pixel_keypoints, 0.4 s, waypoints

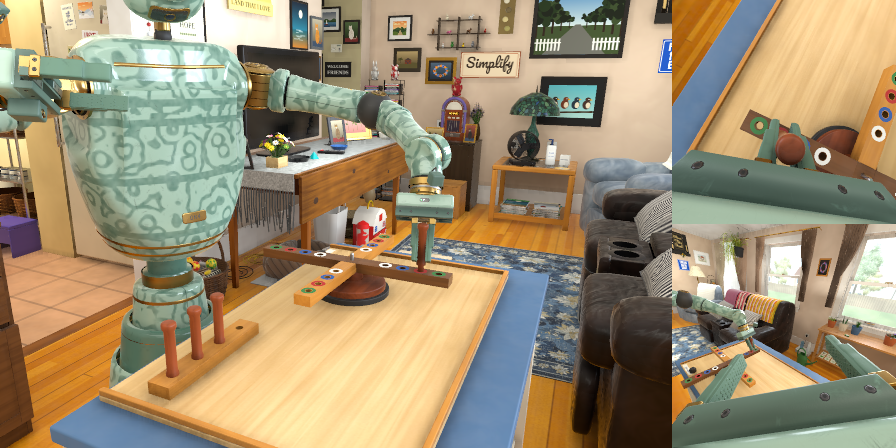R -290 -173 672, 98 2 22, 22 -8 -97, 110. L 167 62 1023, -10 97 -21, -98 -6 19, 15. Base. Camera 1230, 1 -96 -27

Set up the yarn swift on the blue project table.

R173287500 L588459501579546500589548502 B500500500
